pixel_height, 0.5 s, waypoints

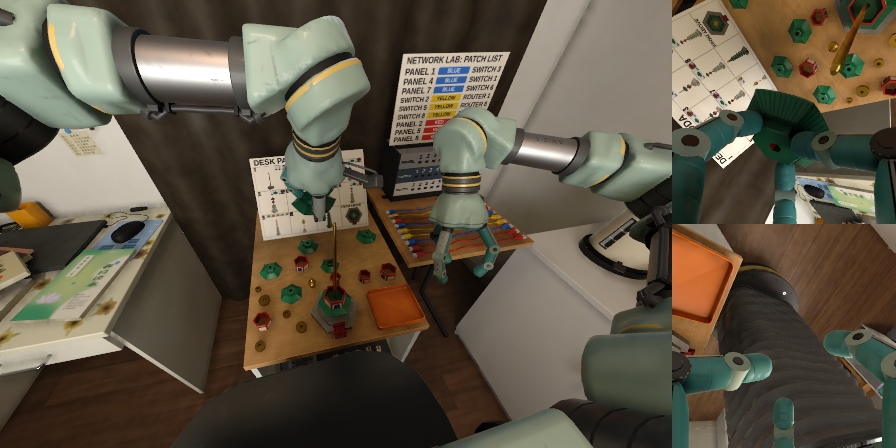R 230 353 276, 7 91 -40, 19 -41 -89, 54, tips 0 -19 133, 37 22 147, -37 21 147. L -43 243 359, -11 87 48, 18 49 -85, 32, tips 0 15 133, 26 -12 149, -25 -14 149. Base. Camera 613, 0 66 75, 100 0 0

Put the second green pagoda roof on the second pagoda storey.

R452266260500500500501t500500500i500500500m500500500 L335212366500500500485t500499499i491502498m509502498 B500500500
